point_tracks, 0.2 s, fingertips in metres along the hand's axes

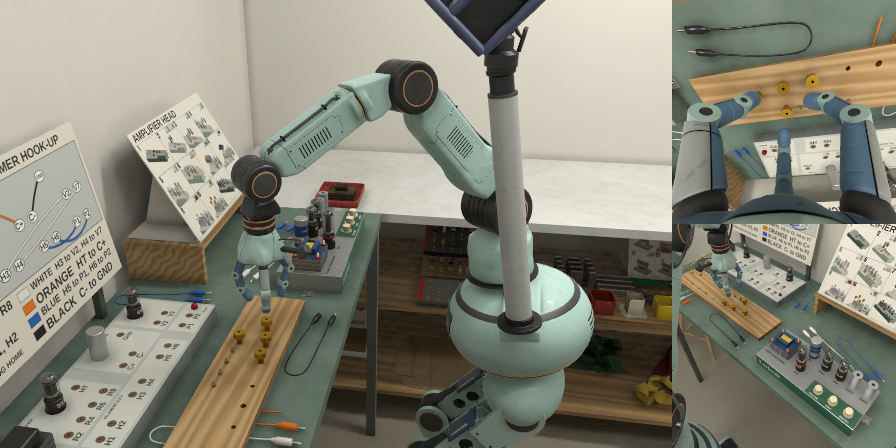R -141 144 1274, 1 90 43, -76 29 -58, 54, tips 0 -38 147, 29 17 147, -29 17 147. Base. Camera 1668, -1 -91 -42
0: (259.7, 241.9, 1.222)
1: (278.8, 289.4, 1.295)
2: (247.9, 302.6, 1.252)
3 thumb: (0.000, -0.038, 0.147)
4 index: (0.029, 0.017, 0.147)
5 middle: (-0.029, 0.017, 0.147)
base: (0.000, 0.000, 0.000)

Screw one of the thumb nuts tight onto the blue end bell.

0: (255.6, 248.5, 1.198)
1: (272.3, 297.3, 1.269)
2: (246.4, 310.0, 1.228)
3 thumb: (0.000, -0.036, 0.146)
4 index: (0.022, 0.013, 0.145)
5 middle: (-0.022, 0.013, 0.145)
